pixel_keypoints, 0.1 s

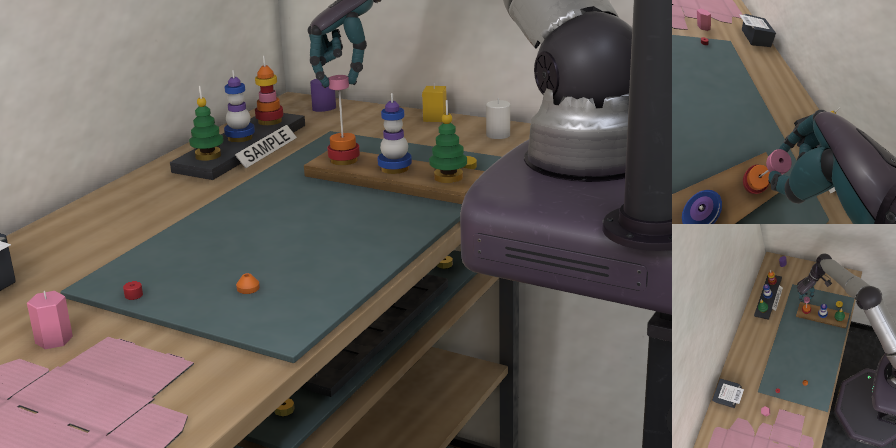R 3 -232 1704, 8 97 25, -99 11 -9, 15, tips 15 26 124, 15 67 125, 6 45 63, -10 42 56, -22 42 51. Base. Camera 1504, -7 -91 -41

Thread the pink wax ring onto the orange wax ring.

R496177502508290502495291503t500507499i501492498m500500500r500500500l500500500 B500500500
